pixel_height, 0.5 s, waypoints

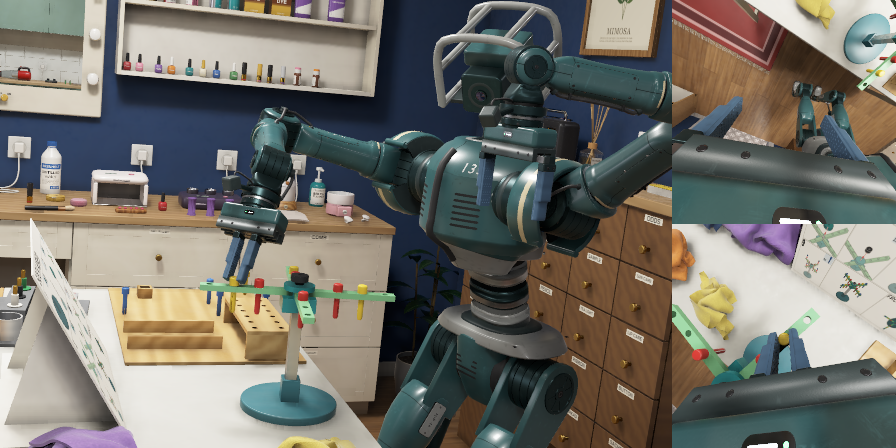R -135 369 1492, -19 86 -47, -92 1 38, 15. L 284 185 1352, 0 100 0, -54 0 84, 110. Base. Camera 603, 2 17 98, 100 -10 0

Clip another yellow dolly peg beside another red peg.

R234274234500500500513 L509204418
